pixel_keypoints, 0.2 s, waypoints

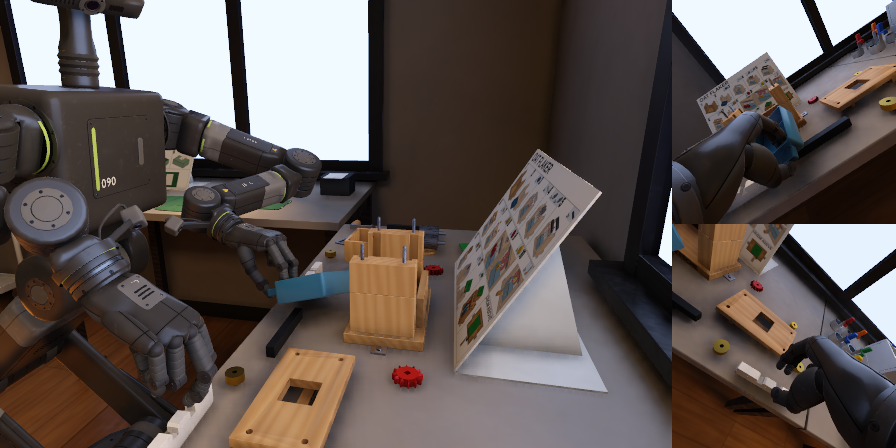R -179 182 495, 2 96 28, 98 4 -21, 27, tips 15 26 124, 24 68 125, 6 68 125, -10 40 66, -21 39 60. L -104 114 790, 40 92 -4, -82 37 44, 20, tips 15 -29 124, 23 -64 125, 7 -64 126, -10 -42 56, -22 -42 51. Base. Camera 377, -2 -96 -28

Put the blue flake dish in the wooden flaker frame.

R326594499320739500361747498t499500500i500500500m500500500r500500499l500500499 L415500500435596496446589504t502474490i499513496m499514494r500500500l500500500 B500500500
